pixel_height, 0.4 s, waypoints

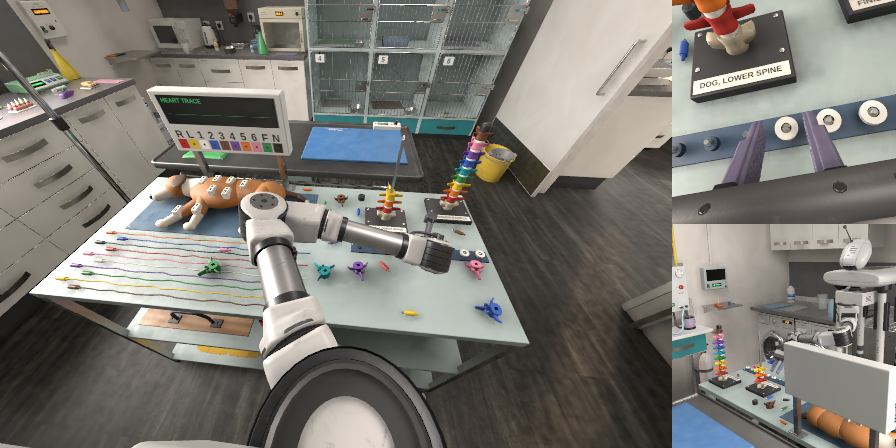R 222 547 435, 6 71 70, 100 0 -8, 38. Base. Camera 603, 0 72 69, 100 0 0

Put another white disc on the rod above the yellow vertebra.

R405244047500499500500 B500500500
